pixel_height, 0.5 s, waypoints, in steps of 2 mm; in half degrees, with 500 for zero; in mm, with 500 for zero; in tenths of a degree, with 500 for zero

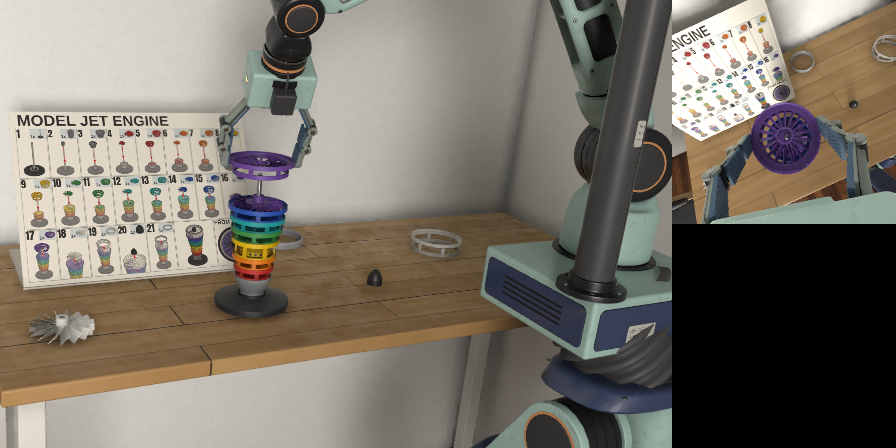R -90 286 1247, -15 86 48, 95 0 30, 105. Base. Camera 1300, 3 30 95, 100 -10 0

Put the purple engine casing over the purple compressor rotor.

R259184483500500500491 B500500500
